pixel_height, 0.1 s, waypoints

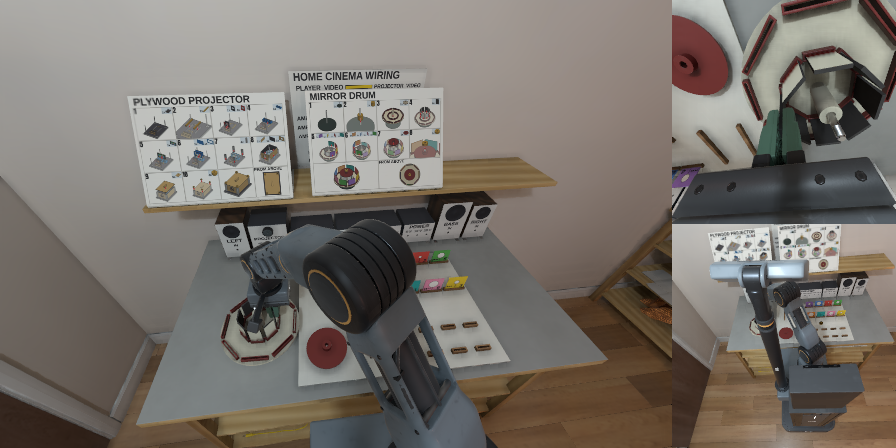R -165 607 386, 0 100 0, -100 0 -8, 3. Base. Head -6 39. Camera 740, 0 63 78, 100 0 0

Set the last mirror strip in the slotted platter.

R274309126500500500497 B500500500 E497501
